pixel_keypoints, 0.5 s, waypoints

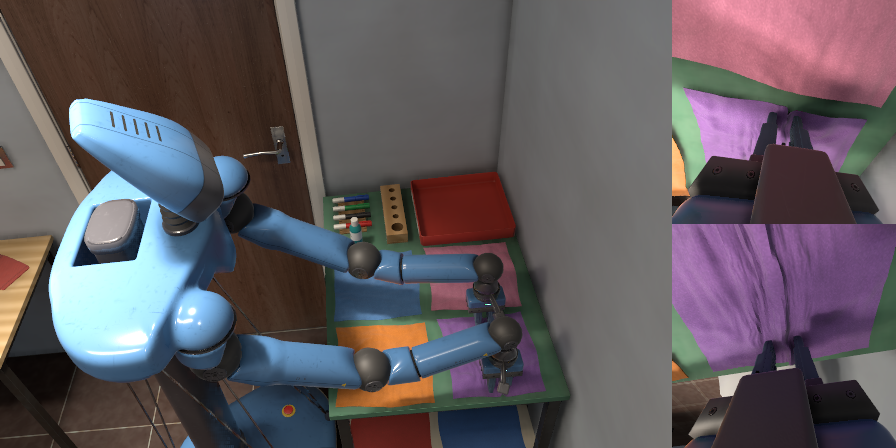R 410 407 1571, 11 71 69, 99 -10 -5, 28. L 407 269 1714, 11 71 69, 99 -10 -5, 22. Base. Camera 2217, -11 -71 -69

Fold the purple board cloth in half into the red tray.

R664700502653740501667738502 L648604501651644502639646501 B500500500
